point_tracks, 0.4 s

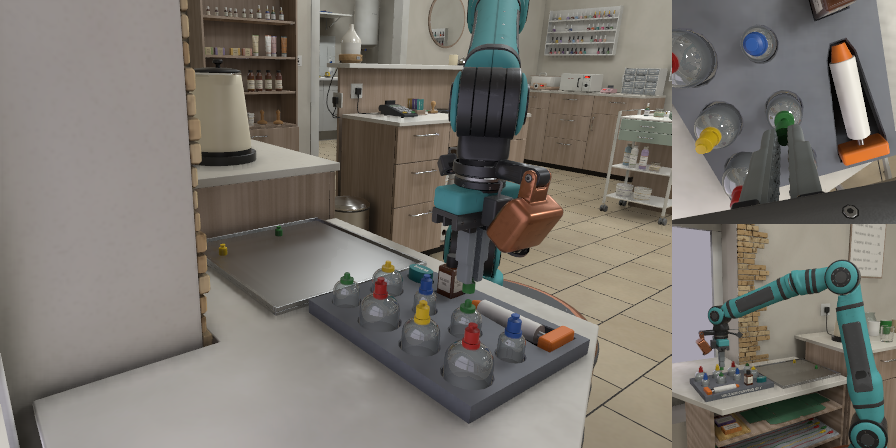R 181 65 687, -2 95 30, 86 -14 48, 9. Camera 1096, 2 -95 -30
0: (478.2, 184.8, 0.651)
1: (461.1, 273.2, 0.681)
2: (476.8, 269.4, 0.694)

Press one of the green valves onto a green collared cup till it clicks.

0: (480.4, 188.8, 0.650)
1: (465.8, 276.8, 0.681)
2: (476.7, 274.0, 0.691)
